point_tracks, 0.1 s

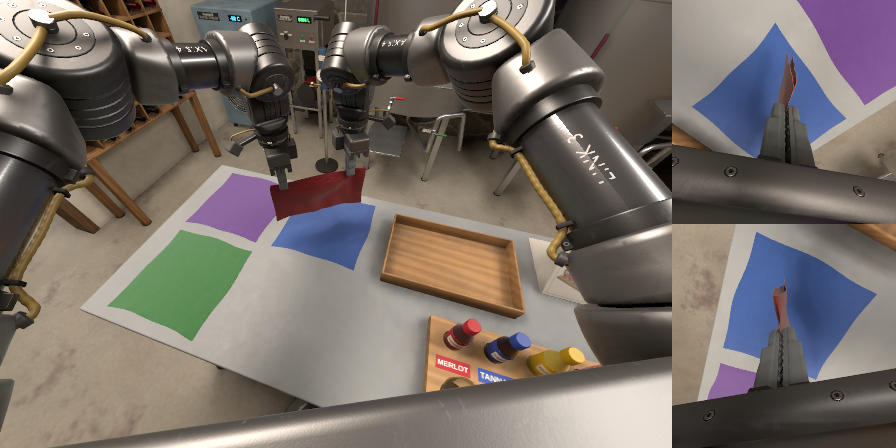R 37 -145 661, 0 64 77, 30 73 -61, 2. L -134 -103 626, 0 63 78, -30 -74 60, 2. Base. Camera 619, 0 -63 -77
0: (351.1, 126.7, 0.569)
1: (347.5, 166.3, 0.668)
2: (350.3, 171.2, 0.655)
10: (272.9, 140.3, 0.532)
11: (281.3, 179.7, 0.632)
12: (282.8, 185.2, 0.619)
base: (0.000, 0.000, 0.000)

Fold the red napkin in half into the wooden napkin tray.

0: (351.2, 126.7, 0.569)
1: (347.7, 166.4, 0.668)
2: (350.3, 171.1, 0.655)
10: (272.9, 140.3, 0.532)
11: (281.3, 180.0, 0.632)
12: (282.7, 185.0, 0.620)
